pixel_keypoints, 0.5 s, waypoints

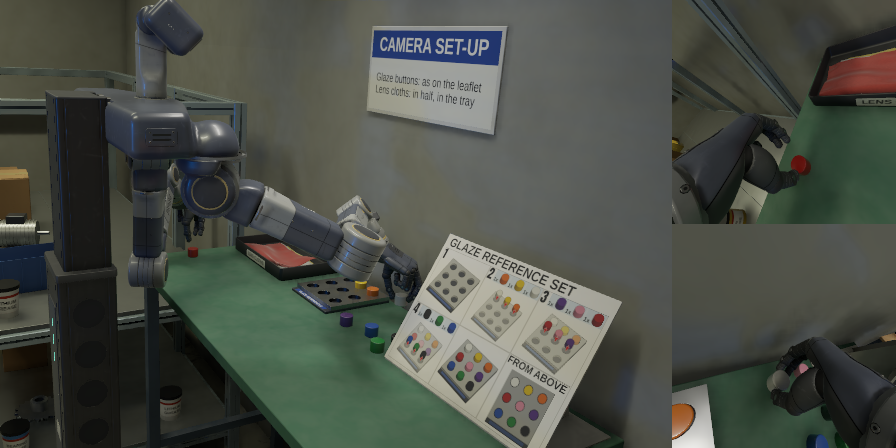R 161 175 1569, 2 95 30, 97 6 -24, 26, tips 15 25 124, 23 67 125, 7 66 125, -10 41 58, -22 41 53. L -433 31 1937, 1 95 30, -24 30 -93, 43, tips 15 -18 125, 24 -76 126, 6 -76 126, -10 -40 66, -22 -39 60. Base. Camera 627, 6 -96 -26

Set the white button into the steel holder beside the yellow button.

R521500603516561599527562602t500506499i500498499m500497499r500500500l500500501 L354457500352520498363509503t500500500i500500500m500500500r500500500l500500500 B500500500
